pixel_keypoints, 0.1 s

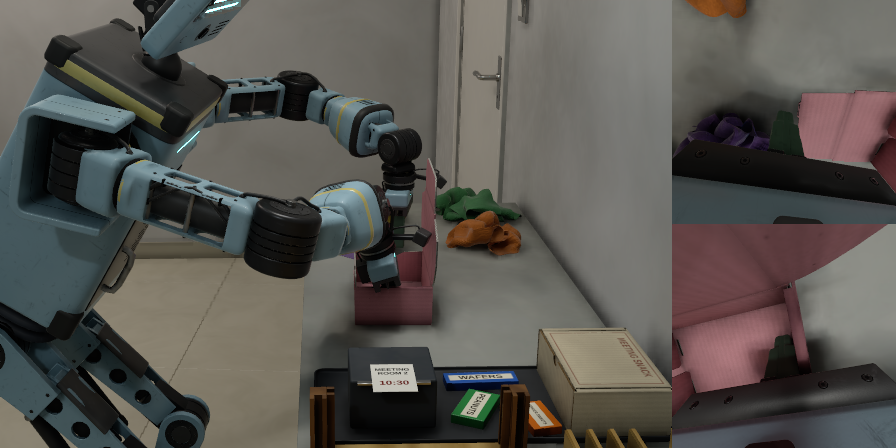R 113 155 1656, 32 88 36, 0 38 -93, 0. L 135 37 1983, 1 95 30, -19 30 -94, 0. Base. Camera 662, 0 -95 -30

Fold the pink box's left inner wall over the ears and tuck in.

R542550502560631503562641500 L562453501561537500562530503
